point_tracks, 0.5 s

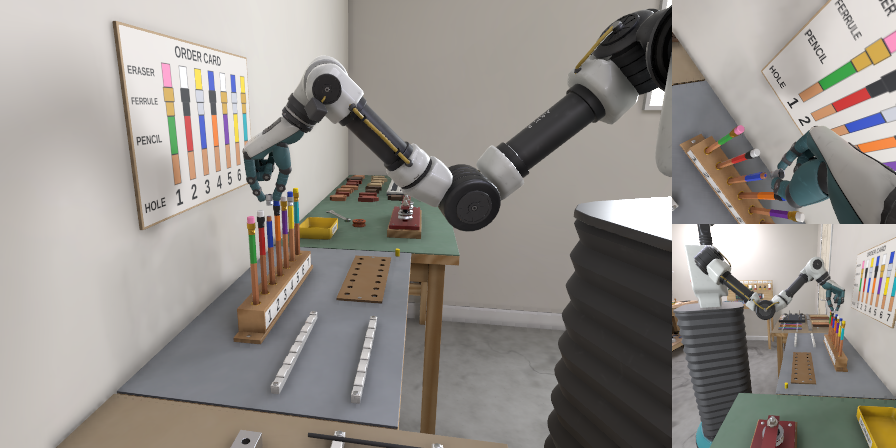R -122 -55 785, -1 89 45, -100 3 -7, 3, tips 15 34 125, 16 59 126, 6 44 71, -10 40 63, -22 39 57. Base. Camera 1254, -1 -97 -26
0: (263.1, 127.1, 0.730)
1: (273.9, 192.7, 0.785)
2: (261.2, 193.0, 0.784)
3: (0.015, 0.034, 0.125)
4: (0.016, 0.059, 0.126)
5: (0.006, 0.044, 0.071)
6: (-0.010, 0.040, 0.063)
7: (-0.022, 0.039, 0.057)
base: (0.000, 0.000, 0.000)

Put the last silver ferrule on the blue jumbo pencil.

0: (262.8, 128.1, 0.730)
1: (272.9, 193.5, 0.786)
2: (261.7, 193.8, 0.784)
3: (0.016, 0.038, 0.124)
4: (0.017, 0.055, 0.125)
5: (0.006, 0.044, 0.072)
6: (-0.010, 0.041, 0.064)
7: (-0.021, 0.039, 0.058)
